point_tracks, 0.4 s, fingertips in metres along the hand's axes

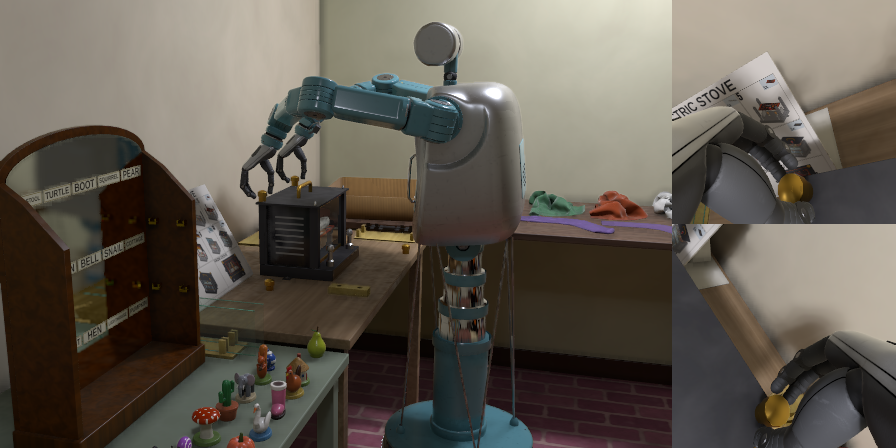R -134 -152 2478, 20 96 21, -98 20 4, 34, tips 15 22 124, 24 71 125, 6 71 125. L -216 -93 2215, 20 95 25, 96 -24 13, 33, tips 16 -23 124, 24 -71 125, 7 -71 125. Base. Camera 644, 0 -98 -22
0: (285.6, 139.9, 2.452)
1: (301.9, 174.4, 2.477)
2: (285.6, 177.8, 2.479)
3 thumb: (0.015, 0.022, 0.124)
4 index: (0.024, 0.071, 0.125)
5 middle: (0.006, 0.071, 0.125)
10: (250.9, 150.6, 2.185)
11: (269.4, 188.7, 2.218)
12: (251.4, 193.0, 2.211)
13 thumb: (0.016, -0.023, 0.124)
14 index: (0.024, -0.071, 0.125)
15 middle: (0.007, -0.071, 0.125)
base: (0.000, 0.000, 0.000)

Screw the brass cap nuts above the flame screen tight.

0: (287.8, 140.5, 2.434)
1: (299.2, 173.4, 2.496)
2: (288.0, 178.8, 2.459)
3 thumb: (0.015, 0.021, 0.124)
10: (254.7, 151.5, 2.167)
11: (265.7, 187.8, 2.234)
12: (255.2, 194.3, 2.193)
13 thumb: (0.015, -0.023, 0.124)
